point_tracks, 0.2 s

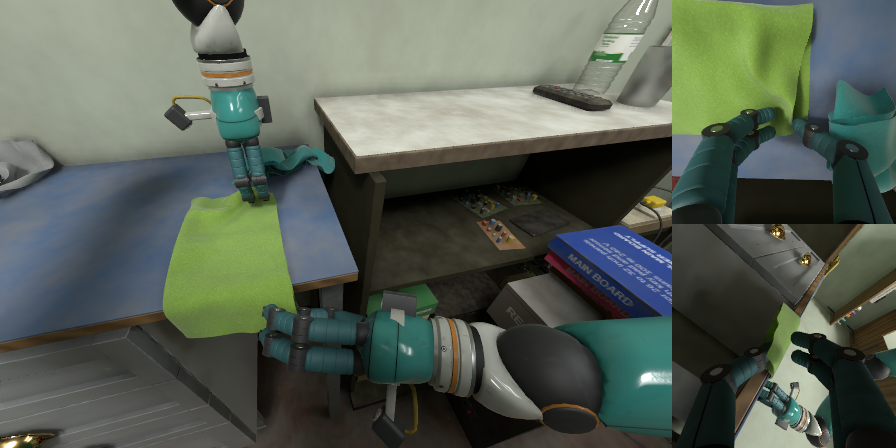R -57 103 253, -96 -7 25, -24 -14 -96, 15, tips 0 -17 145, 12 16 146, -12 15 146. L -129 -59 390, 0 76 65, -24 -63 73, 17, tips 0 18 145, 12 -17 146, -12 -17 146. Base. Head 0 40. Camera 1053, 0 -77 -64
0: (398.5, 343.0, 0.223)
1: (288.8, 316.3, 0.270)
2: (273.5, 324.7, 0.236)
3: (0.000, -0.017, 0.145)
4: (0.012, 0.016, 0.146)
5: (-0.012, 0.015, 0.146)
10: (236.2, 107.9, 0.312)
11: (256.2, 180.8, 0.404)
12: (256.2, 192.8, 0.376)
13: (0.000, 0.018, 0.145)
14: (0.012, -0.017, 0.146)
15: (-0.012, -0.017, 0.146)
base: (0.000, 0.000, 0.000)
head: (0.000, 0.699)

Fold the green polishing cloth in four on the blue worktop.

0: (398.4, 342.5, 0.223)
1: (289.7, 315.2, 0.273)
2: (272.4, 324.7, 0.234)
3: (0.000, -0.019, 0.145)
4: (0.012, 0.018, 0.146)
5: (-0.012, 0.019, 0.147)
10: (236.2, 107.9, 0.311)
11: (256.3, 180.0, 0.406)
12: (256.2, 193.7, 0.374)
13: (0.000, 0.021, 0.145)
14: (0.012, -0.019, 0.146)
15: (-0.012, -0.019, 0.146)
